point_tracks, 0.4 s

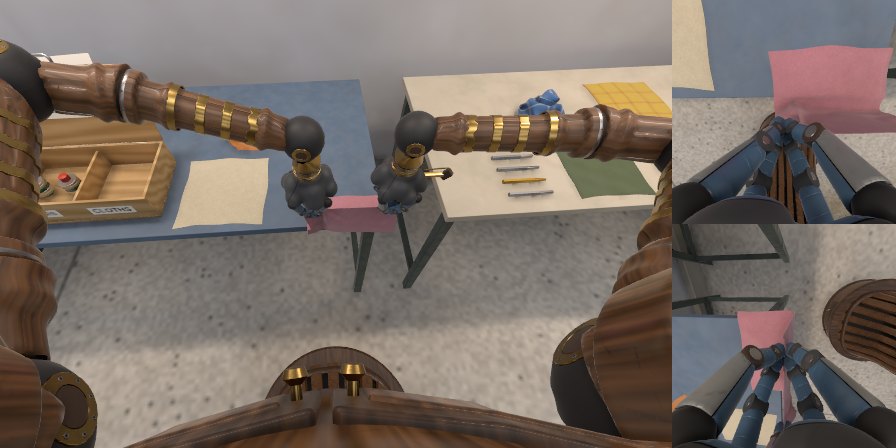R 147 -51 803, -1 42 91, -66 68 -32, 0, tips 0 -9 180, 11 2 183, 0 11 183, -10 0 181. L -64 -39 796, -1 42 91, 66 -68 32, 1, tips 0 10 182, 11 2 184, 0 -10 183, -11 -1 184. Base. Camera 794, 0 -52 -86
0: (397.5, 180.7, 0.694)
1: (390.7, 202.2, 0.806)
2: (386.3, 207.1, 0.799)
3: (0.000, -0.009, 0.180)
4: (0.011, 0.002, 0.183)
5: (0.000, 0.011, 0.183)
6: (-0.010, 0.000, 0.181)
10: (308.3, 185.1, 0.687)
11: (314.1, 206.2, 0.799)
12: (308.9, 211.2, 0.793)
13: (0.000, 0.010, 0.182)
14: (0.011, 0.002, 0.184)
15: (0.000, -0.010, 0.183)
16: (-0.011, -0.001, 0.184)
base: (0.000, 0.000, 0.000)

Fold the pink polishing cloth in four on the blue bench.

0: (393.6, 171.2, 0.725)
1: (388.3, 197.6, 0.831)
2: (384.1, 201.9, 0.823)
3: (0.000, 0.013, 0.166)
4: (-0.025, 0.000, 0.160)
5: (0.000, -0.024, 0.159)
6: (0.022, 0.000, 0.159)
10: (308.6, 175.3, 0.719)
11: (314.2, 201.4, 0.825)
12: (309.3, 205.7, 0.817)
13: (0.000, -0.005, 0.174)
14: (-0.012, 0.000, 0.173)
15: (0.000, 0.010, 0.173)
16: (0.012, 0.000, 0.173)
